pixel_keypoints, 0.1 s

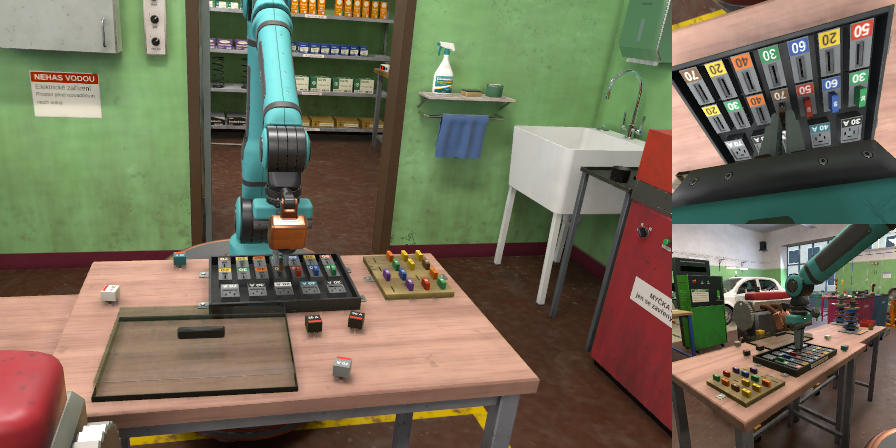R -110 70 1120, -7 93 36, 98 -1 22, 7. Camera 532, 7 -93 -36

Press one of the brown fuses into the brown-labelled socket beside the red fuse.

R446467501439551501449552500
